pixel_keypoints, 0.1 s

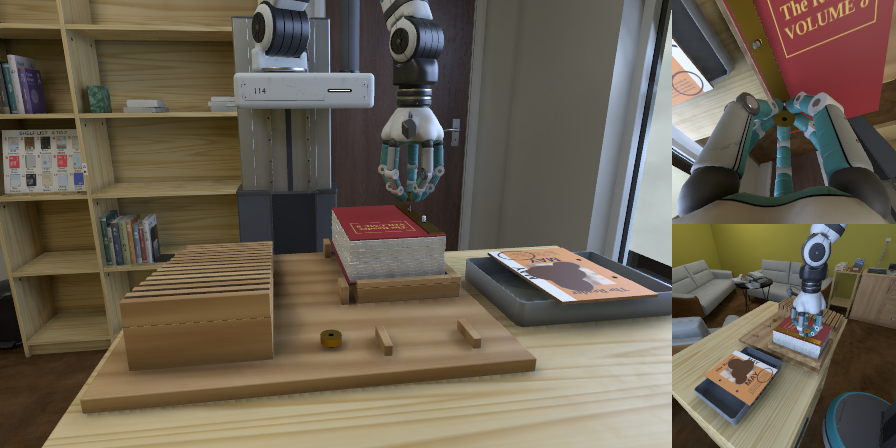R 133 -57 784, 0 96 26, -39 -24 89, 20, tips 0 -16 146, 17 -5 146, 11 15 146, -11 15 146, -17 -6 147. Base. Camera 303, -1 -96 -26

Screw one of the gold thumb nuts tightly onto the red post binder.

R575354501576457509568453493t500512494i484504491m488488491r510487491l515506492 B500500500
